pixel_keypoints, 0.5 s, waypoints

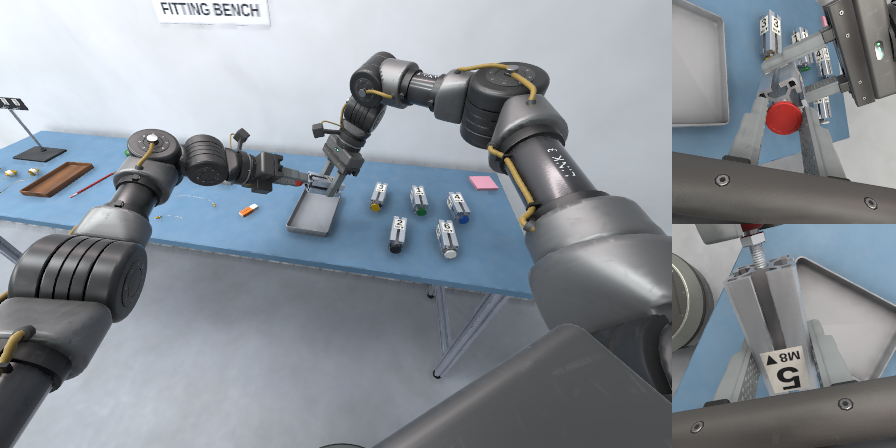R -24 -99 710, -43 73 53, -45 -68 58, 40. L -91 -107 650, 75 6 66, 66 -16 -74, 29. Camera 1398, 0 -72 -69

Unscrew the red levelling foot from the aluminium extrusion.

R510382500492445516488439484 L414417499464447510459418490
